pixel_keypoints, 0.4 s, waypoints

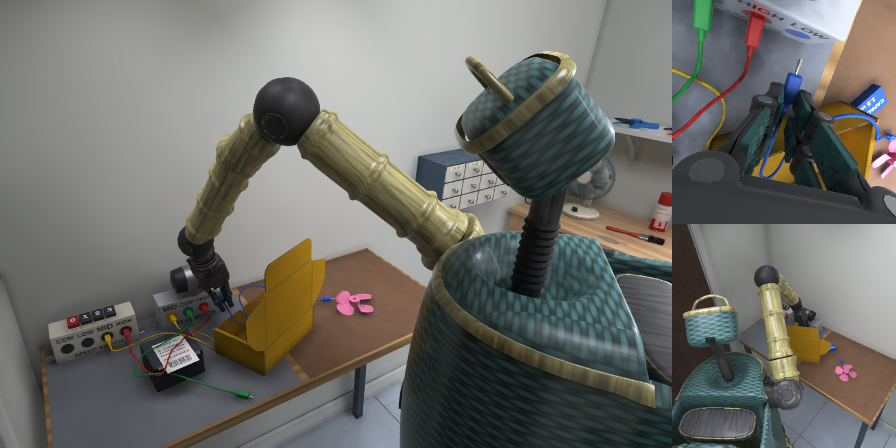R -319 215 1237, 13 76 64, 81 -45 38, 13. Base. Camera 820, 3 -91 -42

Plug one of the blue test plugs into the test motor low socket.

R380586522389630523395625519 B500500500
